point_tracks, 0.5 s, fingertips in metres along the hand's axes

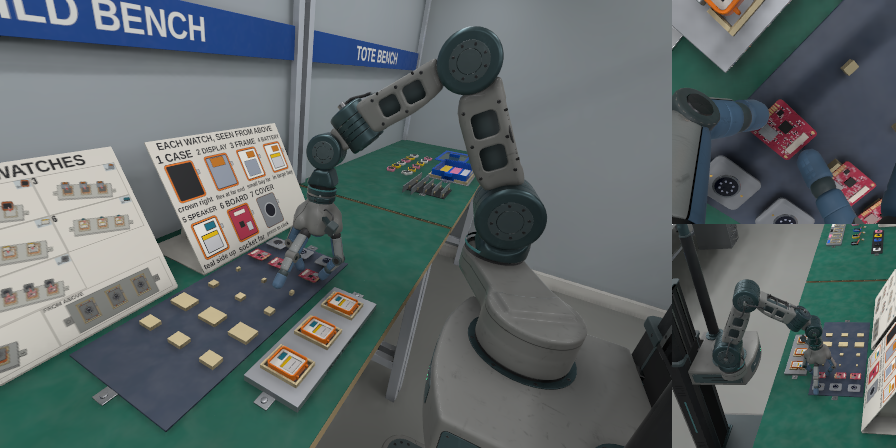R -54 98 775, -14 93 34, -87 -28 41, 39, tips 0 -29 157, 124 0 138, 0 29 157, -124 0 138. Base. Camera 1253, 9 -90 -42
0: (317.4, 216.5, 0.734)
1: (321.9, 271.4, 0.763)
2: (299.8, 262.6, 0.787)
3 thumb: (0.000, -0.029, 0.157)
4 index: (0.124, 0.000, 0.138)
5 middle: (0.000, 0.029, 0.157)
6 ring: (-0.124, 0.000, 0.138)
base: (0.000, 0.000, 0.000)

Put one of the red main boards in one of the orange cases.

0: (317.5, 217.8, 0.735)
1: (322.0, 272.5, 0.764)
2: (299.9, 263.7, 0.788)
